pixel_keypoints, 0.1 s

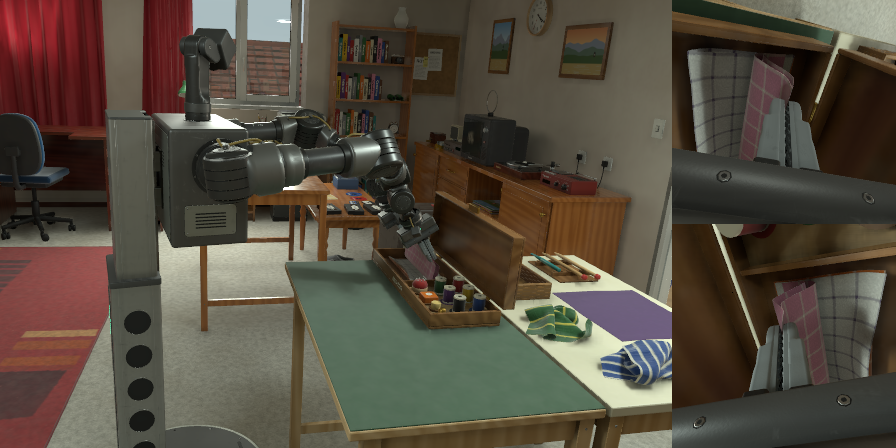R 284 97 1725, 47 81 34, -86 52 -4, 2. L 242 44 1909, 47 81 34, 86 -51 4, 2. Base. Camera 642, 5 -96 -27

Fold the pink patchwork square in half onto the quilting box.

R570505500592549500583558500 L551480500570521500563528500 B500500500
